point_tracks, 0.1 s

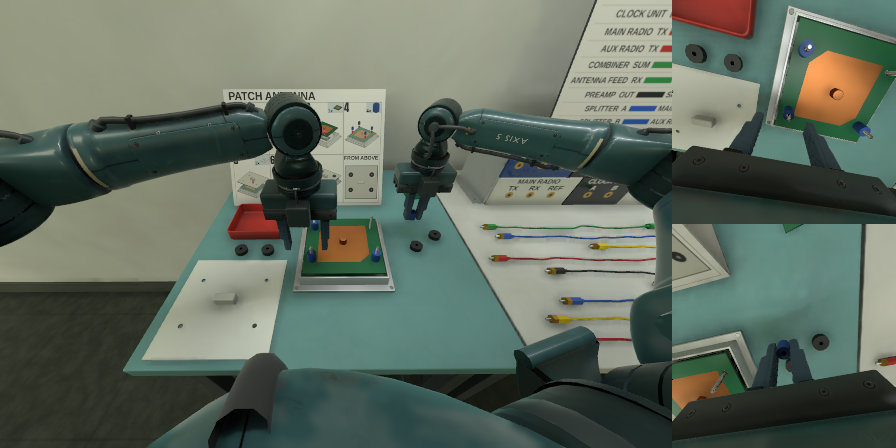R 181 -25 529, 0 74 67, 100 -1 0, 17. L -55 33 414, 0 74 67, 100 0 1, 56. Base. Head -16 42. Camera 1194, 0 -74 -67
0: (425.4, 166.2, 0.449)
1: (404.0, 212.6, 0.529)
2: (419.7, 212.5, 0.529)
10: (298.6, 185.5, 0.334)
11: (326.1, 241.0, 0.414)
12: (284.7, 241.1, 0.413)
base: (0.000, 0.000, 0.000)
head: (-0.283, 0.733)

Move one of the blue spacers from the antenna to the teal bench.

0: (422.7, 180.1, 0.470)
1: (403.5, 222.7, 0.550)
2: (416.7, 222.6, 0.550)
10: (304.1, 199.9, 0.354)
11: (329.6, 249.8, 0.435)
12: (290.2, 250.0, 0.435)
head: (-0.280, 0.733)
